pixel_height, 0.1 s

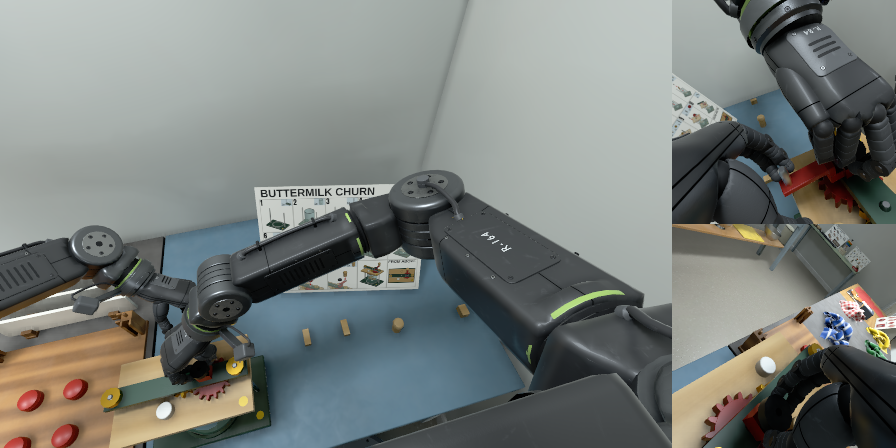R -227 568 140, 2 100 0, -88 1 -47, 20, tips 10 24 103, 21 58 105, 5 56 104, -8 33 53, -18 33 48. L -261 565 201, 11 88 -46, -97 0 -24, 40, tips 12 -13 104, 20 -65 106, 5 -66 105, -8 -33 55, -18 -33 50. Base. Camera 809, 0 79 62, 100 0 0

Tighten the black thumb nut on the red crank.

R198366243501571502485t505518494i498488497m500492497r500500498l501500498 L188329244500500500499t500500500m501501500l500500500 B500500500
